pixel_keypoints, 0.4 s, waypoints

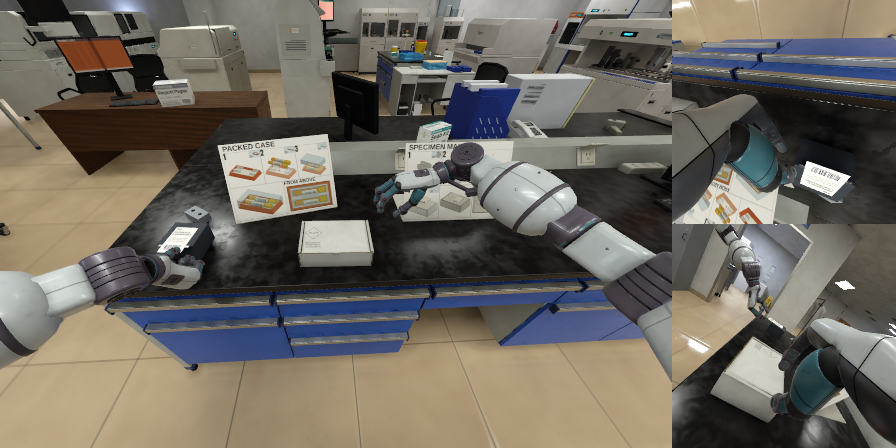R 171 -46 738, -43 67 61, -90 -30 -31, 40, tips 21 28 153, 30 88 155, 6 88 155. L -445 95 677, -40 -38 83, -58 -60 -55, 12, tips 22 -35 153, 23 -81 154, 8 -54 93. Base. Camera 624, 0 -74 -67

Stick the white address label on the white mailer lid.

R576433500559480498545473502t501500500i500500500m500499500 L311600498328546496336558497t500500500i500500500m500500500 B500500500
